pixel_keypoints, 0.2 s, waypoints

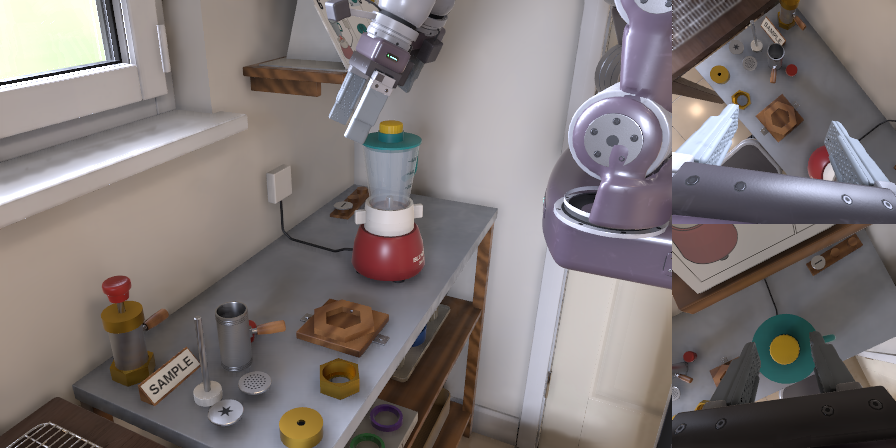R 106 -251 1035, -31 67 67, 69 -33 64, 55. L 18 -146 819, -43 86 29, -21 -41 89, 94. Base. Camera 575, -2 -91 -41

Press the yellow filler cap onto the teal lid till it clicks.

R587167482541268472578254494 L549230500 B500500500
